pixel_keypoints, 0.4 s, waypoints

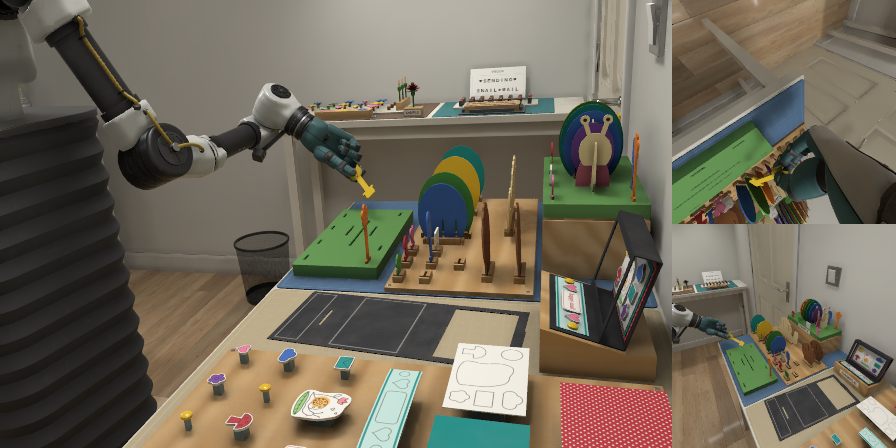R 34 -100 1224, 54 50 -68, 61 32 72, 0, tips 15 40 124, 22 52 126, 5 53 125, -10 43 56, -22 42 51. Base. Camera 383, -9 -95 -31

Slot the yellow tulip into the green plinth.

R502360477520417484528419482t502518493i498490495m500493496r500500500l500500500 B500500500
